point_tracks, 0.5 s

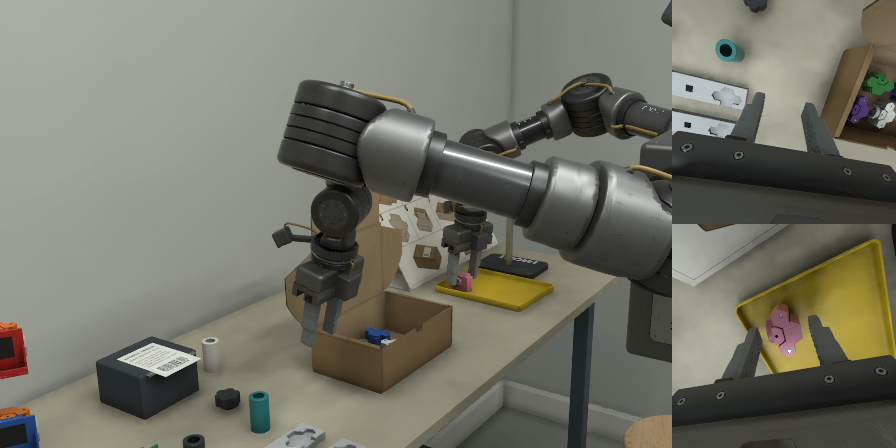R 278 114 1713, -6 93 37, 79 -18 58, 55. L -25 163 1184, -16 90 40, 59 -23 77, 44. Base. Camera 607, -3 -96 -27
0: (468.0, 224.0, 1.668)
1: (449.5, 278.4, 1.691)
2: (473.2, 270.9, 1.735)
10: (331.0, 260.4, 1.136)
11: (330.8, 323.0, 1.209)
12: (305.2, 337.3, 1.160)
base: (0.000, 0.000, 0.000)

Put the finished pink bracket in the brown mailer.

0: (468.0, 224.9, 1.669)
1: (455.8, 277.2, 1.703)
2: (466.9, 273.7, 1.723)
10: (331.1, 260.3, 1.136)
11: (330.9, 323.0, 1.209)
12: (305.3, 337.3, 1.159)
